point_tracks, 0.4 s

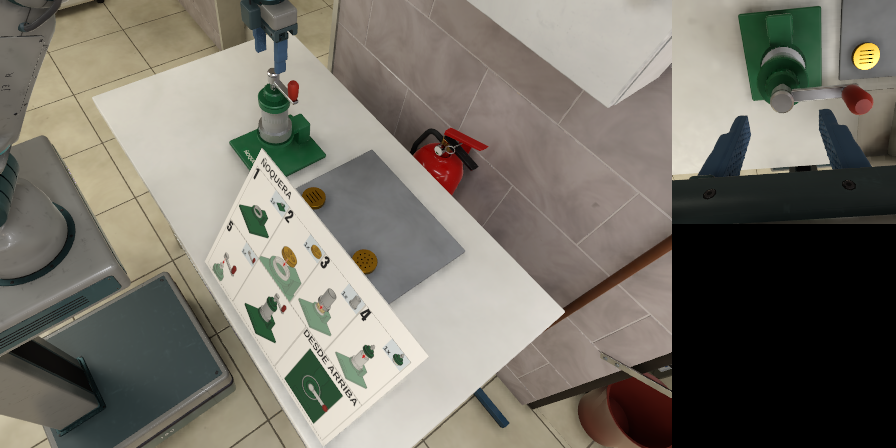R -124 -317 828, -10 51 85, 58 73 -37, 59. Base. Camera 841, 9 -51 -85
0: (267.1, -6.5, 0.726)
1: (258.4, 42.5, 0.843)
2: (280.5, 67.0, 0.814)
base: (0.000, 0.000, 0.000)

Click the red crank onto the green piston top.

0: (241.1, -27.7, 0.666)
1: (228.4, 20.3, 0.792)
2: (266.4, 62.9, 0.745)
